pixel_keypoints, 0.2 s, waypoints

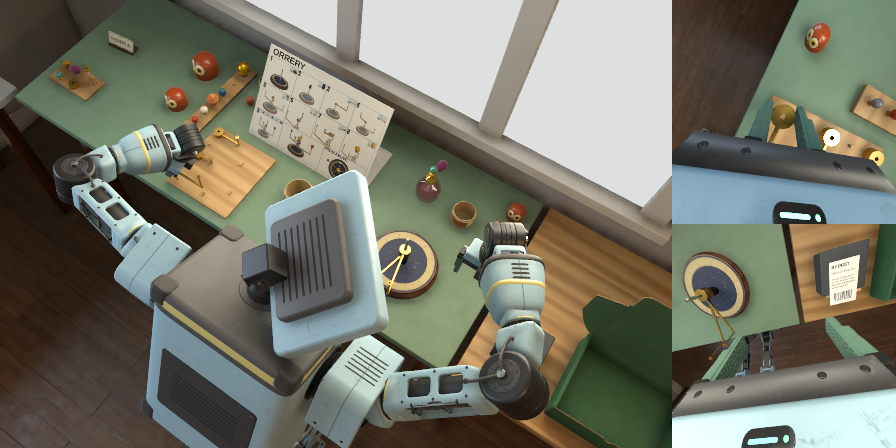R 333 130 1450, -3 48 88, 82 51 -25, 110. L -483 -166 1858, -44 28 85, 34 -83 45, 31. Base. Camera 1635, 2 -47 -88

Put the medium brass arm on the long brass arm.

R655550499618561500668606500 L345374467337395465335403473 B500500500
